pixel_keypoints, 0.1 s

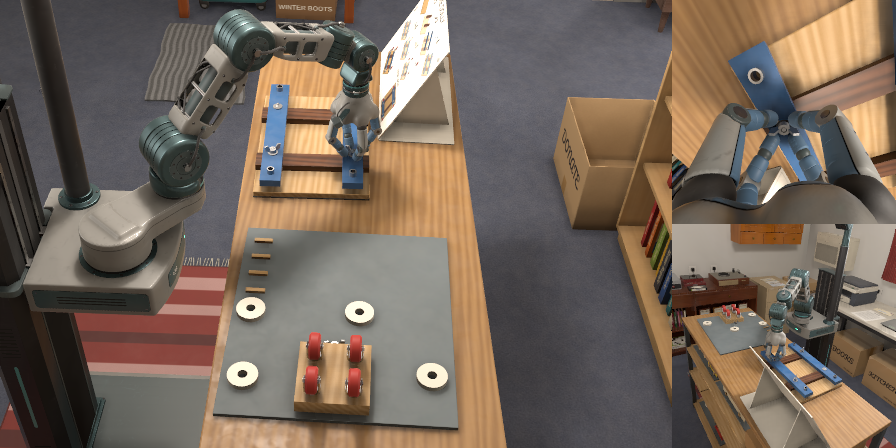R 40 -178 2056, -2 74 67, -34 -63 69, 27, tips 0 -24 157, 22 0 157, 0 22 157, -22 0 157. Base. Camera 1308, 2 -75 -67

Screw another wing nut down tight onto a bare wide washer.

R518323500519392501514378499t500504500i495500500m500495500r505500500 B500500500
